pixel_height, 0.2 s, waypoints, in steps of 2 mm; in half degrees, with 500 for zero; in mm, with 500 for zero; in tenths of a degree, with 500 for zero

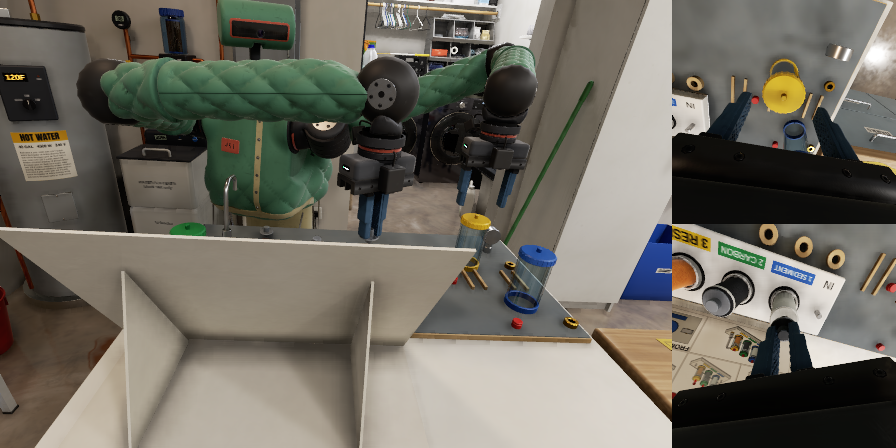R 71 249 514, 0 100 0, 85 0 52, 13. L 312 246 673, 0 100 0, 100 0 2, 74. Base. Camera 1314, 3 43 90, 100 -6 0

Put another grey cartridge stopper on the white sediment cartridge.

R369233528500500500487 L481199534500500500500 B500500500
